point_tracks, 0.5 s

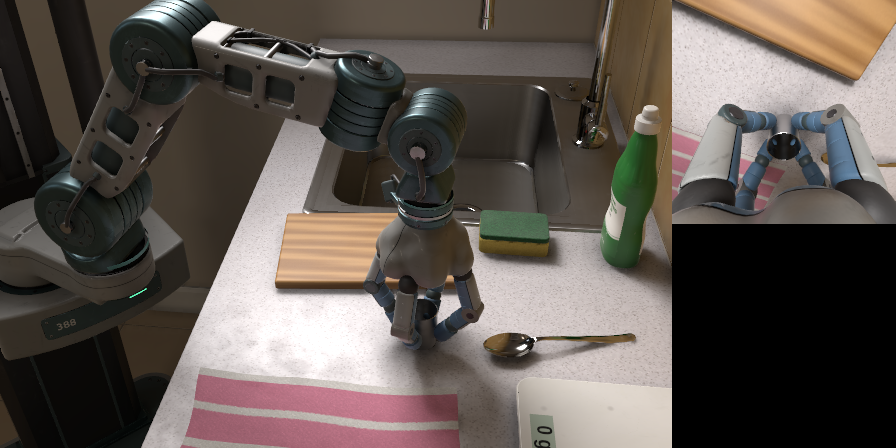R 103 120 896, 4 82 58, 89 23 -39, 33, tips 0 -27 156, 27 0 156, 0 25 155, -26 0 155. Camera 1549, -4 -82 -58
0: (423.3, 242.7, 0.827)
1: (400.2, 316.3, 0.906)
2: (441.2, 328.4, 0.885)
3: (0.000, -0.027, 0.156)
4: (0.027, 0.000, 0.156)
5: (0.000, 0.025, 0.155)
6: (-0.026, 0.000, 0.155)

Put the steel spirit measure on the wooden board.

0: (424.3, 205.2, 0.809)
1: (406.4, 285.2, 0.885)
2: (436.5, 293.4, 0.871)
3: (0.000, -0.017, 0.152)
4: (0.010, 0.000, 0.148)
5: (0.000, 0.010, 0.149)
6: (-0.009, 0.000, 0.148)
